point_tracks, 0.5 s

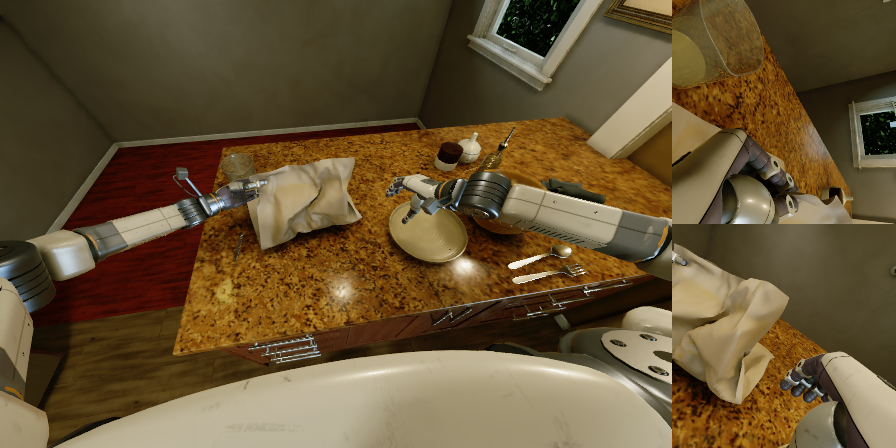R 171 -49 613, -26 46 85, -38 -86 34, 72, tips 15 4 126, 21 90 126, 4 92 125, -12 92 122, -28 96 107. L -230 -133 700, 96 -27 5, 16 38 -91, 0, tips 13 -41 125, 20 -51 126, 5 -49 126, -12 -47 122, -28 -90 109. Base. Head -9 53. Camera 1597, 0 -60 -80
0: (423.4, 177.6, 0.511)
1: (405.6, 219.6, 0.597)
2: (389.4, 191.7, 0.629)
3: (0.015, 0.004, 0.126)
4: (0.021, 0.090, 0.126)
5: (0.004, 0.092, 0.125)
6: (-0.012, 0.092, 0.122)
7: (-0.028, 0.096, 0.107)
10: (223.6, 190.5, 0.694)
11: (261.0, 181.1, 0.691)
12: (261.9, 179.7, 0.709)
13: (0.013, -0.041, 0.125)
14: (0.020, -0.051, 0.126)
15: (0.005, -0.049, 0.126)
16: (-0.012, -0.047, 0.122)
17: (-0.028, -0.090, 0.109)
base: (0.000, 0.000, 0.000)
head: (-0.159, 0.926)

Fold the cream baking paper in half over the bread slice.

0: (425.2, 164.0, 0.554)
1: (397.0, 205.1, 0.614)
2: (384.9, 184.0, 0.646)
3: (0.015, 0.012, 0.124)
4: (0.021, 0.081, 0.126)
5: (0.004, 0.081, 0.125)
6: (-0.012, 0.082, 0.122)
7: (-0.028, 0.086, 0.109)
10: (223.6, 190.6, 0.694)
11: (260.9, 181.1, 0.691)
12: (261.9, 179.8, 0.709)
13: (0.017, -0.059, 0.117)
14: (0.020, -0.038, 0.121)
15: (0.004, -0.043, 0.123)
17: (-0.027, -0.090, 0.109)
head: (-0.161, 0.926)
